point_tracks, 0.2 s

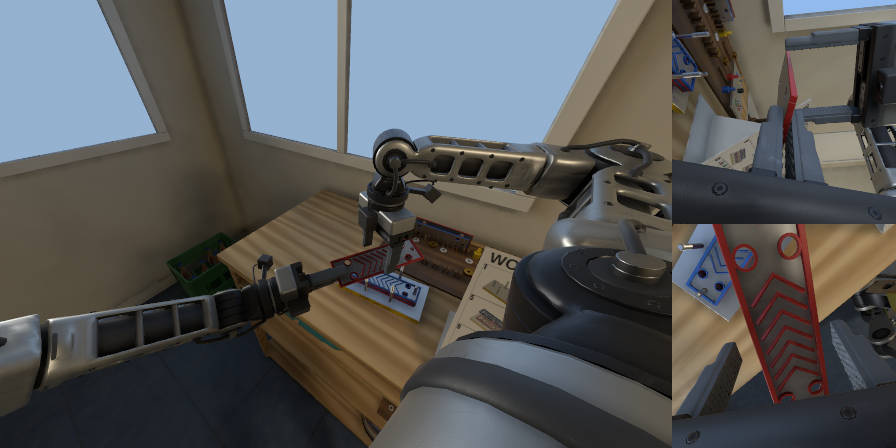R 87 61 465, 0 81 59, 40 54 -74, 76. L 8 97 445, 92 -24 32, 12 -60 -79, 5. Base. Camera 1330, 0 -81 -59
0: (384.7, 202.3, 0.394)
1: (365.5, 238.5, 0.501)
2: (390.6, 268.2, 0.429)
10: (279.0, 292.5, 0.407)
11: (340.1, 269.3, 0.435)
12: (338.4, 274.6, 0.455)
base: (0.000, 0.000, 0.000)

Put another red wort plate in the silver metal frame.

0: (384.8, 202.2, 0.394)
1: (365.4, 238.4, 0.500)
2: (390.5, 268.1, 0.429)
10: (279.1, 292.7, 0.407)
11: (339.4, 268.7, 0.439)
12: (339.2, 275.2, 0.451)
